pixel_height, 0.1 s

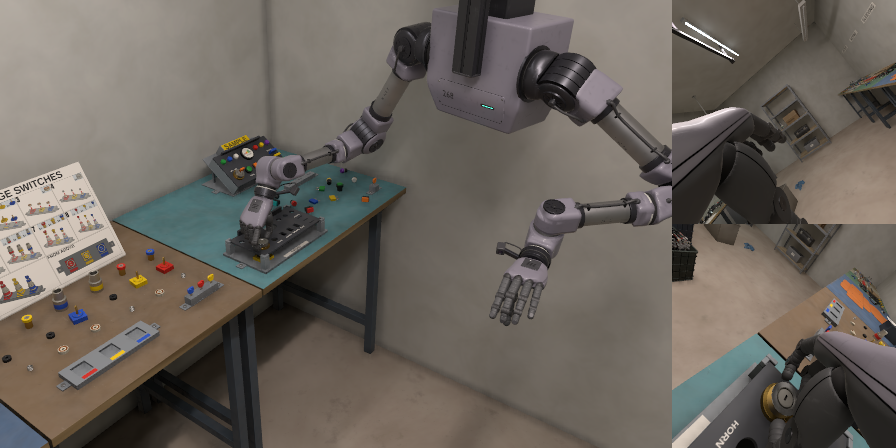R -206 925 1511, 1 100 2, -41 2 -91, 27, tips 15 18 109, 23 75 110, 5 44 74, -11 40 66, -27 38 59. L 341 754 962, -33 77 -55, 39 64 66, 96, tips 15 12 123, 26 -105 124, 5 -106 125, -16 -106 122, -40 -102 103. Base. Camera 981, 1 49 87, 100 -1 0

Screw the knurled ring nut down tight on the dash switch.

R260243059498443500501t500500500i500500500m500500500r500500500l500500500 L502317227500500500500 B500500500
